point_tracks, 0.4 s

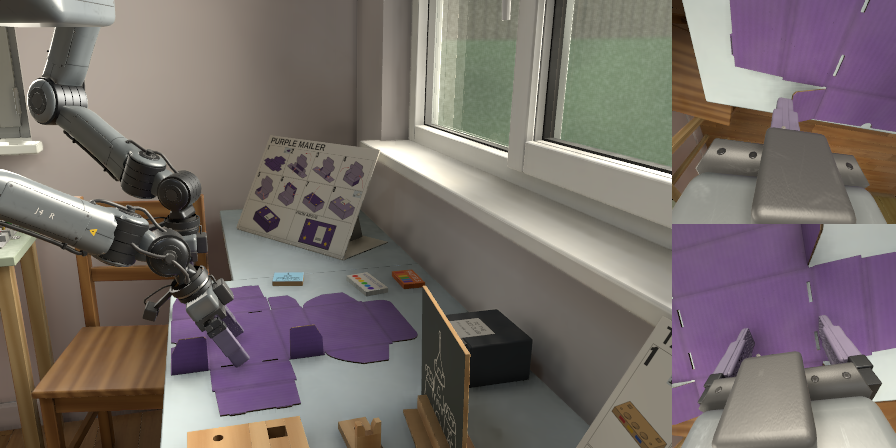R -176 211 1062, 49 79 36, 24 27 -93, 94. L -308 132 1246, 0 95 30, 24 29 -93, 0. Base. Camera 525, -1 -96 -29
0: (196.5, 291.5, 1.019)
1: (232.9, 328.3, 1.116)
2: (238.3, 357.8, 1.009)
10: (182.1, 231.9, 1.210)
11: (186.8, 288.6, 1.236)
12: (186.7, 284.9, 1.255)
base: (0.000, 0.000, 0.000)

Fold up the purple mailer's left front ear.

0: (197.0, 294.6, 1.021)
1: (232.8, 331.5, 1.117)
2: (238.3, 361.2, 1.011)
10: (181.5, 235.1, 1.141)
11: (186.5, 295.5, 1.165)
12: (186.4, 291.5, 1.184)
